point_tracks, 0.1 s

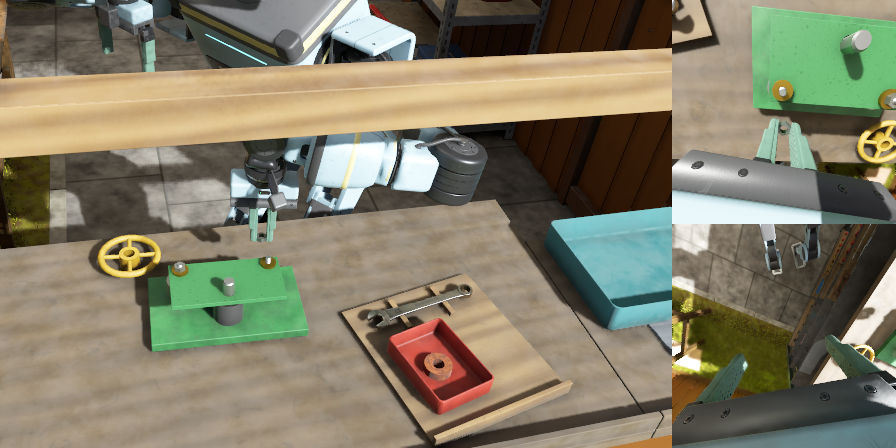R -402 -321 1481, -9 77 63, 78 45 -44, 110. L -130 16 1343, -10 77 62, -99 -3 -13, 16. Base. Camera 1848, 10 -77 -63
0: (121.7, -2.8, 1.405)
1: (105.2, 44.9, 1.509)
2: (149.5, 68.9, 1.452)
10: (263.8, 176.4, 1.268)
11: (250.3, 231.8, 1.340)
12: (271.1, 232.4, 1.345)
base: (0.000, 0.000, 0.000)

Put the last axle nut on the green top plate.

0: (121.6, -2.5, 1.405)
1: (105.1, 45.1, 1.510)
2: (149.3, 69.2, 1.452)
10: (267.4, 175.9, 1.247)
11: (258.8, 234.2, 1.317)
12: (269.5, 231.1, 1.326)
